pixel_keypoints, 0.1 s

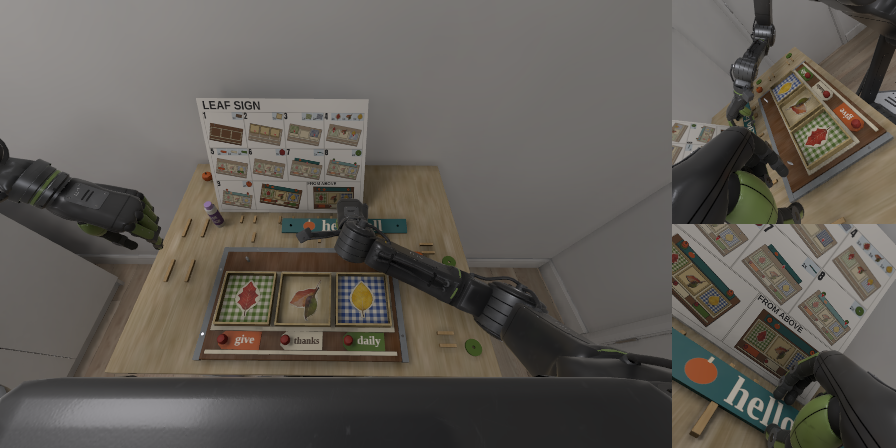R 22 -1 701, 0 33 95, 2 -95 33, 27, tips 15 26 124, 23 67 124, 6 69 125, -10 42 59, -22 41 53. L -353 38 466, 0 56 83, -100 -1 0, 18, tips 15 -23 124, 15 -70 125, 6 -43 74, -10 -40 66, -21 -39 60. Base. Head 0 56. Camera 1405, 0 -56 -83

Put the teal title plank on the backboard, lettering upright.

R509470493507505498507488491t501509498i500497499m500495498r500501499l500501498 L257468502300529501318529501t500500500i500501500m500500499r500500499l500500499 E501500
